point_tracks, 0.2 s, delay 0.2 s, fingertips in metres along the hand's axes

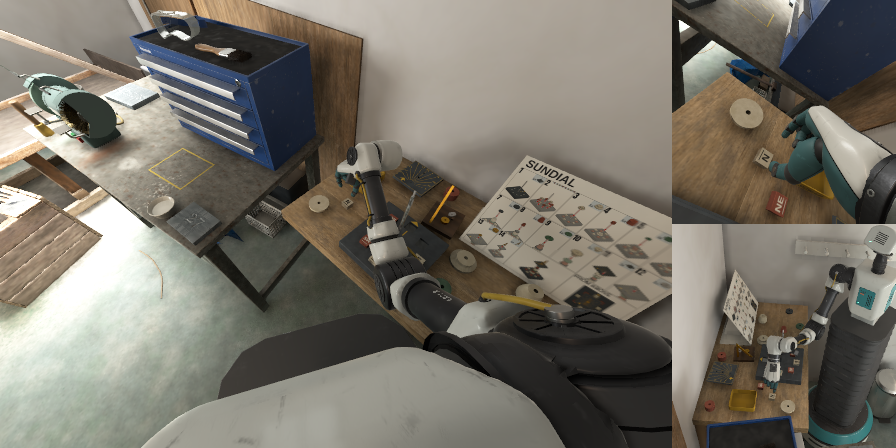R 37 -120 785, -1 55 84, -70 -60 38, 27, tips 15 18 124, 15 76 126, 6 44 74, -10 40 66, -21 39 60. Base. Camera 679, 0 -57 -82
0: (347.8, 160.1, 0.684)
1: (350.9, 191.4, 0.775)
2: (340.9, 183.8, 0.794)
3 thumb: (0.015, 0.018, 0.124)
4 index: (0.015, 0.076, 0.126)
5 middle: (0.006, 0.044, 0.074)
6 ring: (-0.010, 0.040, 0.066)
7 little: (-0.021, 0.039, 0.060)
base: (0.000, 0.000, 0.000)

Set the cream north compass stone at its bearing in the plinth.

0: (348.7, 170.2, 0.734)
1: (351.6, 199.2, 0.822)
2: (342.7, 191.8, 0.843)
